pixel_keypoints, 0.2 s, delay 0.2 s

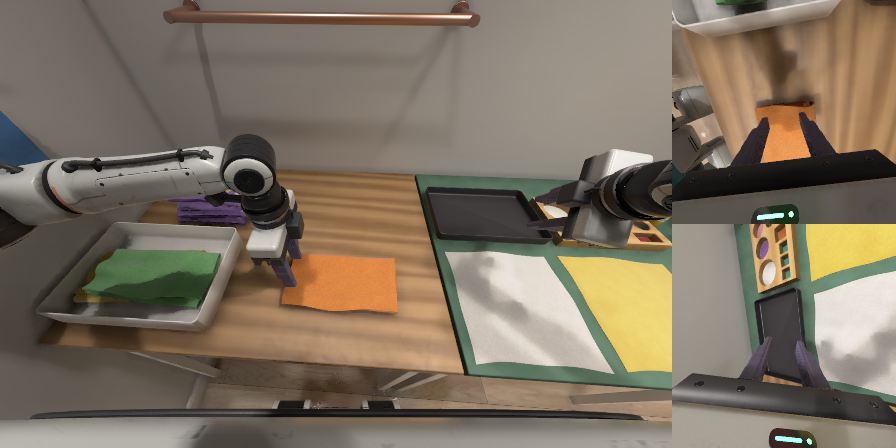R 418 -23 461, 24 8 97, -30 95 0, 44. L -93 94 485, 6 65 76, 6 -76 65, 56. Base. Head 0 50. Camera 1279, 0 -64 -77

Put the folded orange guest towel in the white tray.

R748465507704457506695502505 L447511504463540502457587503 B500500517
